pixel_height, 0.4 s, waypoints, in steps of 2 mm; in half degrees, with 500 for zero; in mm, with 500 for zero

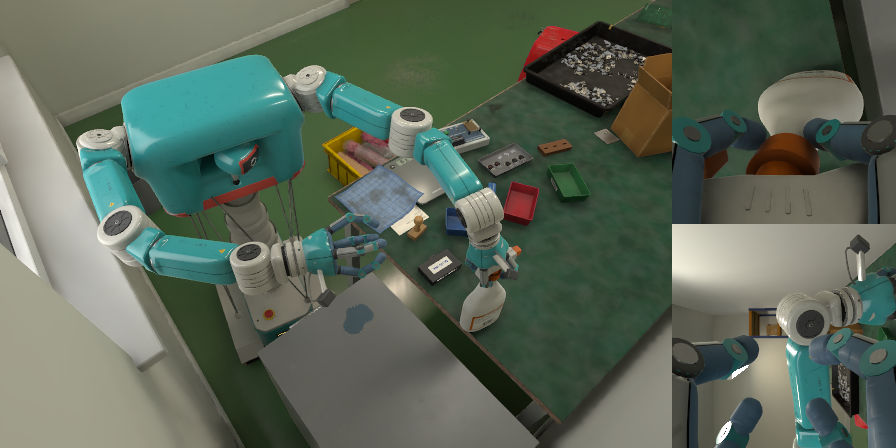R 36 605 434, 98 -1 22, -14 70 70, 44, tips 0 -29 123, 28 0 123, 0 29 123, -28 0 123. L 301 831 498, 31 95 -8, -41 6 -91, 26, tips 0 24 121, 23 0 120, 0 -15 122, -19 0 122. Camera 1756, -4 79 62, 100 5 0

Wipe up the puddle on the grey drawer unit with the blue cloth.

R375240576500500500501i500500500m500500500r500500500 L494274461499503496547t500520502i526500503m500467500r474500501
